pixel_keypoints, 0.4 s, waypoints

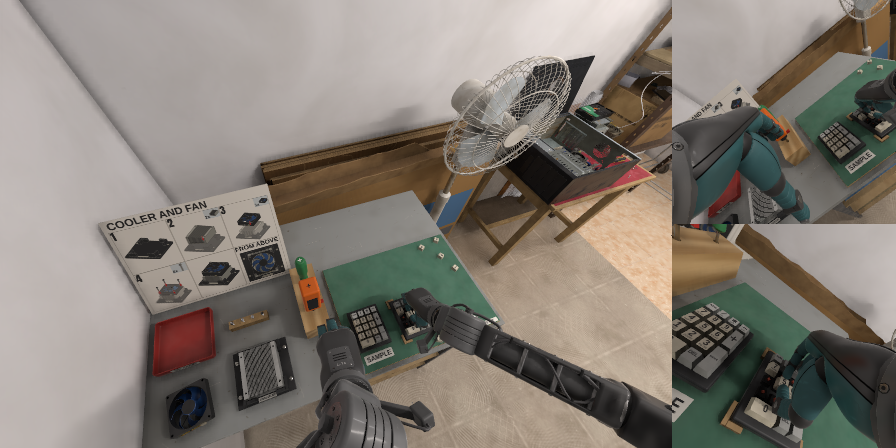R 211 254 760, 1 58 81, -33 -77 55, 4, tips 18 33 106, 18 59 108, 7 45 63, -10 43 56. L 16 255 497, 0 59 81, 23 78 -58, 96, tips 15 12 123, 21 -106 124, 4 -106 125, -13 -107 122. Base. Camera 799, 0 -59 -81

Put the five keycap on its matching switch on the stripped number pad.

R583609502574636505572628499t500502499i501497499m500499501r500500500 L509682500
